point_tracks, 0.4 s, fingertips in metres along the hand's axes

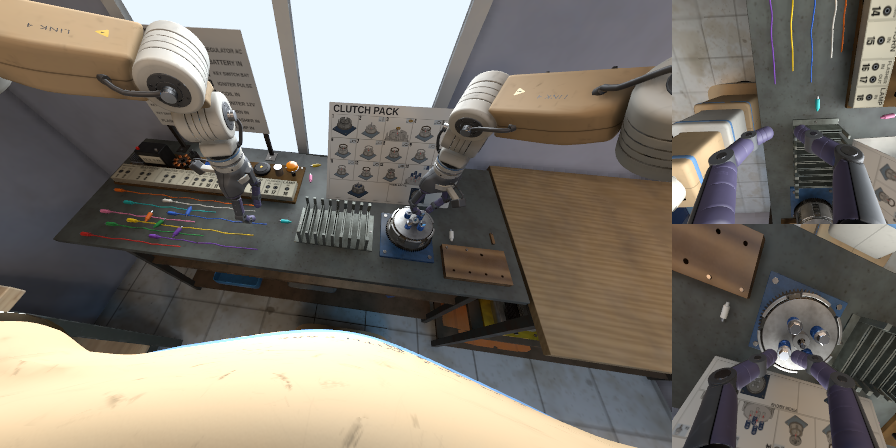R 241 -38 614, 0 54 84, -98 15 -10, 15, tips 0 -16 146, 0 16 147. L -196 -34 536, 0 54 84, 14 -84 53, 23, tips 0 20 146, 0 -20 147. Base. Head 8 57. Camera 1426, 0 -54 -84
0: (440.4, 178.0, 0.513)
1: (429.0, 208.0, 0.616)
2: (417.0, 209.9, 0.612)
3 thumb: (0.000, -0.016, 0.146)
4 index: (0.000, 0.016, 0.147)
10: (233.8, 172.3, 0.435)
11: (256.1, 201.7, 0.548)
12: (250.0, 216.3, 0.524)
13 thumb: (0.000, 0.020, 0.146)
14 index: (0.000, -0.020, 0.147)
base: (0.000, 0.000, 0.000)
head: (0.141, 1.001)

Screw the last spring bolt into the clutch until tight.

0: (440.7, 177.9, 0.513)
1: (425.1, 204.5, 0.622)
2: (421.1, 213.3, 0.606)
4 index: (0.000, 0.015, 0.147)
10: (233.8, 172.3, 0.434)
11: (256.0, 201.6, 0.547)
12: (250.0, 216.2, 0.524)
